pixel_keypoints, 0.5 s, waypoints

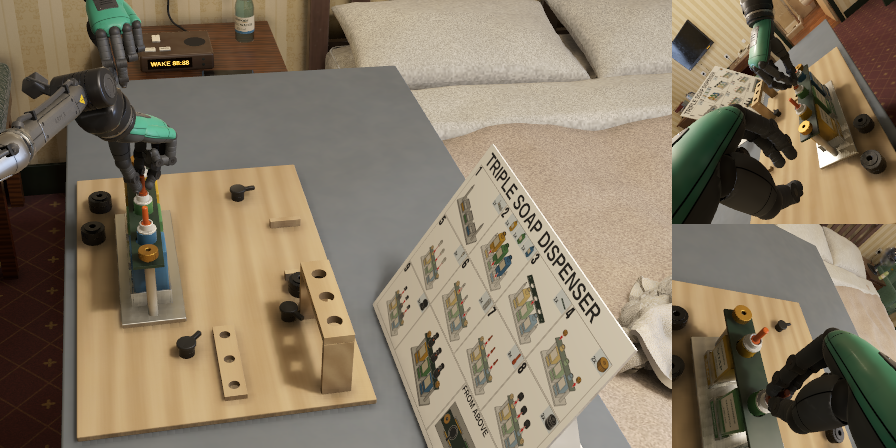R -280 -62 1378, -2 81 58, 46 -51 73, 0, tips 15 38 125, 24 49 125, 6 54 126, -10 40 63, -21 39 57. L -357 -236 1557, 14 93 35, -38 -28 88, 20, tips 15 -29 125, 24 -64 125, 6 -64 126, -10 -40 66, -21 -39 59. Base. Camera 902, 4 -82 -56

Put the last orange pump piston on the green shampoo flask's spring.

R297329502300445501310432503t500498500i500501500m500501500r500500500l500500500 L263171500278279499282285501t500500500m500500500r500500500l499500499 B500500500
